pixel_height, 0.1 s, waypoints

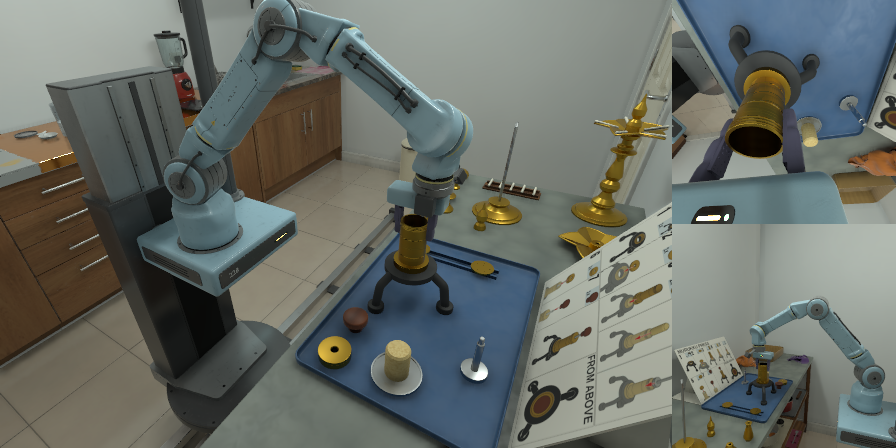R 161 382 580, 0 100 1, 85 0 -52, 51. Base. Camera 552, -1 52 85, 100 3 0

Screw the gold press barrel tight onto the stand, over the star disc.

R418237170501604501490 B500500500
